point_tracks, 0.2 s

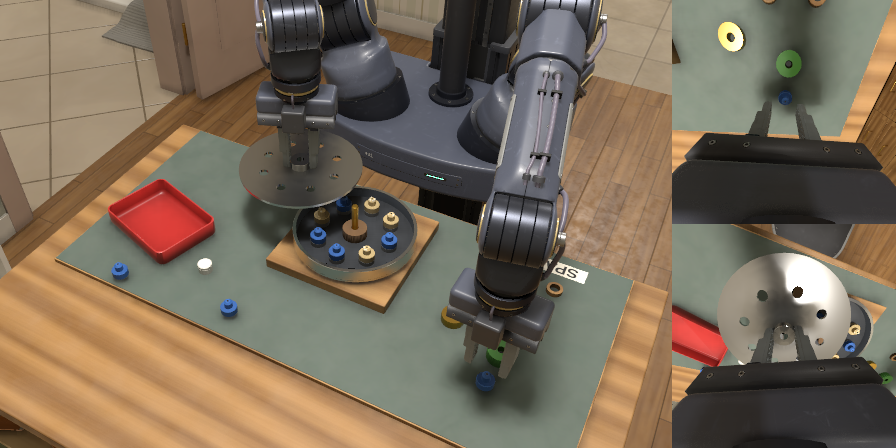R -54 -100 1113, 1 73 69, 99 7 -9, 29. L 191 169 914, 1 72 69, 86 35 -38, 35. Base. Camera 822, -1 -73 -69
0: (295.6, 89.9, 1.031)
1: (283.4, 156.1, 1.116)
2: (315.4, 158.1, 1.111)
10: (501.7, 294.8, 0.831)
11: (508.2, 367.0, 0.903)
12: (467.2, 348.7, 0.924)
base: (0.000, 0.000, 0.000)

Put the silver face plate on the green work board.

0: (268.6, 81.6, 1.063)
1: (267.8, 147.0, 1.146)
2: (280.4, 147.8, 1.145)
